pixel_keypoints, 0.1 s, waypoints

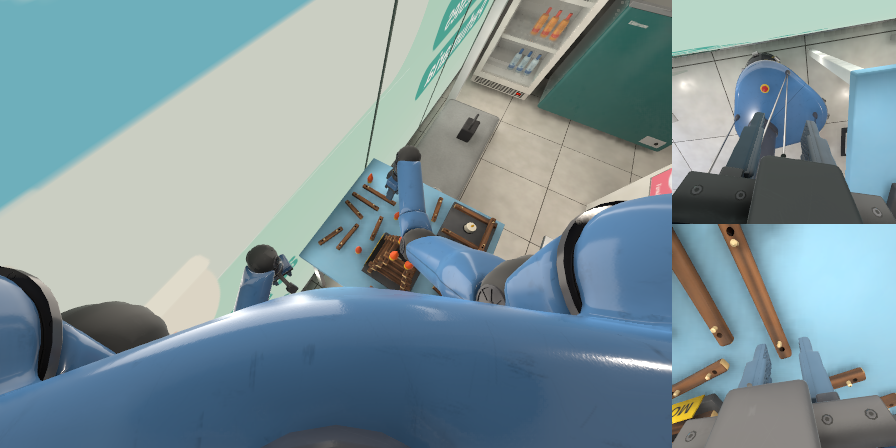R 239 -127 943, 0 42 91, 71 -64 29, 33. L -186 181 770, 0 41 91, 80 -54 25, 42. Base. Camera 860, 0 -42 -91

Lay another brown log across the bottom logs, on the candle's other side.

R553423512543455510550443512 L437565501 B500500501
